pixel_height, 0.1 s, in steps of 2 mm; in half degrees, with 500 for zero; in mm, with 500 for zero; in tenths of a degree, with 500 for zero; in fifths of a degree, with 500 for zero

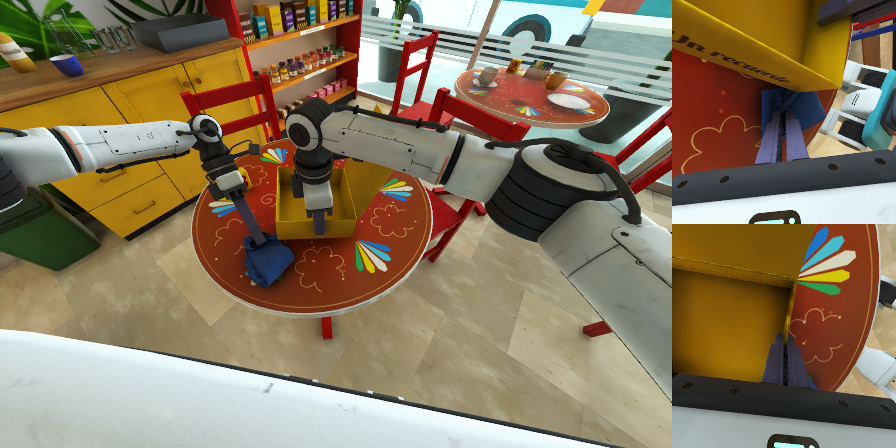R -40 430 328, -1 100 0, 15 0 -99, 3. L -192 459 319, 34 81 -47, 47 -58 -67, 7. Base. Head 9 52. Camera 1253, 0 78 62, 100 0 0

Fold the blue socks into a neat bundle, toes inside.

R323227412500497499502 L257237396500500502499 B500500500 E499500
